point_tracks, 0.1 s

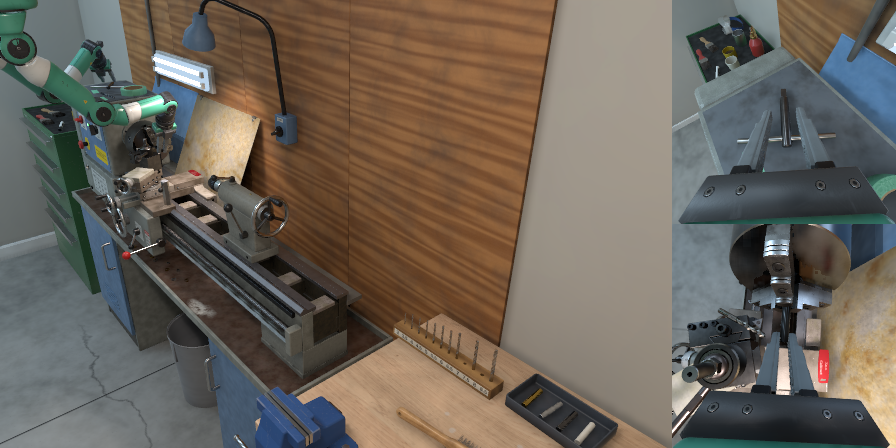R -684 -290 2126, -31 60 74, 78 -29 56, 11. L -1011 -643 2404, -12 23 96, 99 -8 15, 35. Base. Camera 919, 0 -89 -45
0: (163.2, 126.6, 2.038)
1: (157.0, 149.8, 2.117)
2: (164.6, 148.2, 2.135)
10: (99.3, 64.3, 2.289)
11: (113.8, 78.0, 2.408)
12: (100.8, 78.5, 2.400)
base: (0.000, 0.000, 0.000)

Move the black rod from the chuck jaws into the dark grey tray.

0: (166.4, 126.3, 2.011)
1: (162.2, 149.3, 2.096)
2: (167.1, 148.2, 2.107)
10: (94.0, 58.9, 2.263)
11: (109.7, 73.0, 2.383)
12: (95.7, 73.6, 2.375)
